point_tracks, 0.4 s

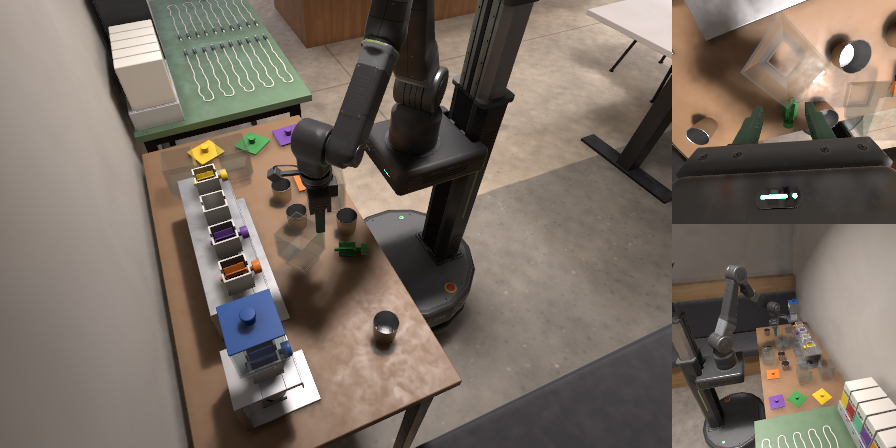R -41 -15 991, 1 66 75, -18 -74 65, 54. Base. Camera 912, -1 -65 -76
0: (315.2, 179.1, 0.900)
1: (319.8, 228.6, 0.967)
2: (315.0, 205.3, 1.015)
base: (0.000, 0.000, 0.000)

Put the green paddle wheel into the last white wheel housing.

0: (352.7, 191.7, 0.950)
1: (352.7, 237.8, 1.018)
2: (350.6, 214.7, 1.066)
